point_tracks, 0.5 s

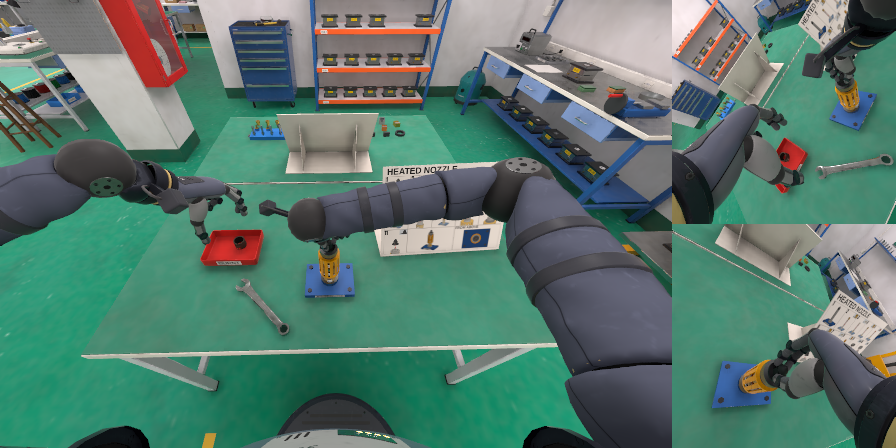R -20 48 604, -1 67 74, 38 -69 62, 11, tips 15 33 124, 25 58 125, 5 59 125, -10 42 56, -22 41 51. L -239 -2 501, 0 67 74, -49 64 -58, 80, tips 15 1 125, 24 -94 126, 6 -94 125, -10 -41 67, -21 -39 60. Base. Head 0 48. Camera 681, 0 -67 -74
0: (326.4, 208.2, 0.514)
1: (324.8, 246.1, 0.594)
2: (329.5, 237.3, 0.613)
3: (0.015, 0.033, 0.124)
4: (0.025, 0.058, 0.125)
5: (0.005, 0.059, 0.125)
6: (-0.010, 0.042, 0.056)
7: (-0.022, 0.041, 0.051)
10: (198.8, 176.1, 0.412)
11: (203.5, 238.3, 0.472)
12: (240.1, 207.9, 0.531)
13: (0.015, 0.001, 0.125)
14: (0.024, -0.094, 0.126)
15: (0.006, -0.094, 0.125)
16: (-0.010, -0.041, 0.067)
17: (-0.021, -0.039, 0.060)
base: (0.000, 0.000, 0.000)
head: (0.001, 0.837)

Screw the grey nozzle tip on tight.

0: (326.2, 208.2, 0.514)
1: (322.2, 244.8, 0.597)
2: (333.2, 238.6, 0.610)
3: (0.015, 0.031, 0.124)
4: (0.024, 0.060, 0.125)
5: (0.005, 0.061, 0.125)
6: (-0.010, 0.041, 0.056)
7: (-0.021, 0.041, 0.052)
10: (199.3, 176.0, 0.413)
11: (203.9, 238.2, 0.472)
12: (240.4, 207.9, 0.531)
15: (0.006, -0.095, 0.125)
17: (-0.021, -0.039, 0.059)
